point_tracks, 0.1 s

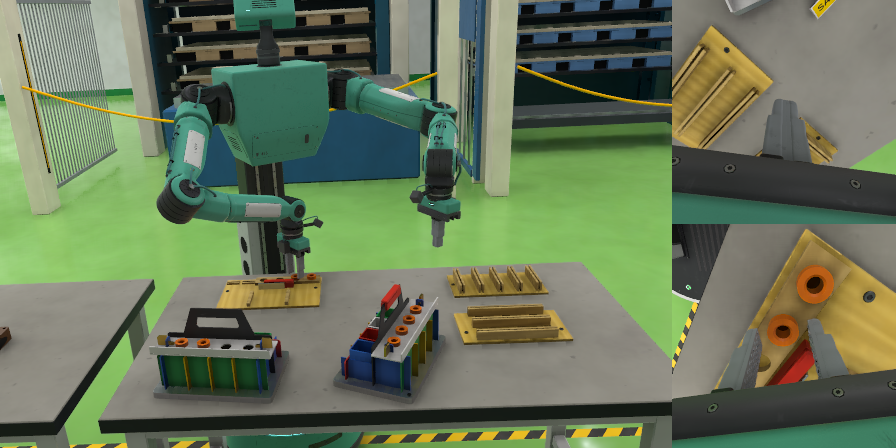R -127 149 1866, 5 94 34, 65 23 -73, 43. L 263 46 1541, 3 94 34, -55 -27 79, 0. Base. Camera 815, -5 -94 -34
0: (291.8, 235.0, 1.825)
1: (288.6, 267.8, 1.889)
2: (300.6, 273.7, 1.843)
10: (438.0, 196.3, 1.500)
11: (434.0, 239.6, 1.549)
12: (439.3, 241.8, 1.533)
base: (0.000, 0.000, 0.000)

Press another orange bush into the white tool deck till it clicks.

0: (291.7, 237.7, 1.828)
1: (288.6, 270.3, 1.892)
2: (300.6, 276.2, 1.846)
10: (437.9, 196.3, 1.500)
11: (434.0, 239.6, 1.548)
12: (439.3, 241.8, 1.533)
